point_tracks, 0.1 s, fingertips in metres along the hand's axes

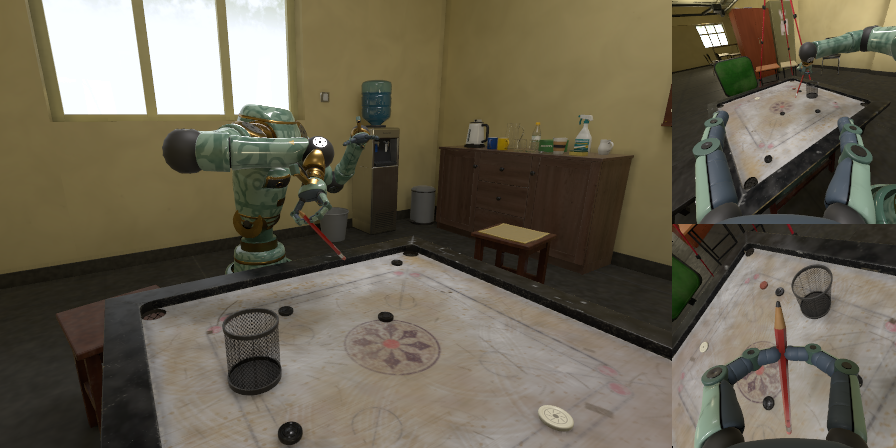R -49 0 652, -7 83 -56, -88 21 42, 2, tips 0 -8 84, 0 5 85. L 76 -252 1129, -5 34 -94, -98 17 12, 83, tips 0 50 96, 0 -49 97. Camera 1043, -1 -96 -27
0: (314.0, 171.7, 0.719)
1: (312.4, 221.7, 0.647)
2: (301.7, 224.4, 0.656)
3 thumb: (0.000, -0.008, 0.084)
4 index: (0.000, 0.005, 0.085)
10: (359.5, 135.6, 1.242)
11: (343.2, 143.5, 1.135)
12: (376.8, 136.7, 1.123)
13 thumb: (0.000, 0.050, 0.096)
14 index: (0.000, -0.049, 0.097)

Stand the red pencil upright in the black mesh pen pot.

0: (295.7, 170.4, 0.686)
1: (294.5, 216.8, 0.603)
2: (283.7, 219.9, 0.609)
3 thumb: (0.000, 0.002, 0.077)
4 index: (0.000, -0.010, 0.071)
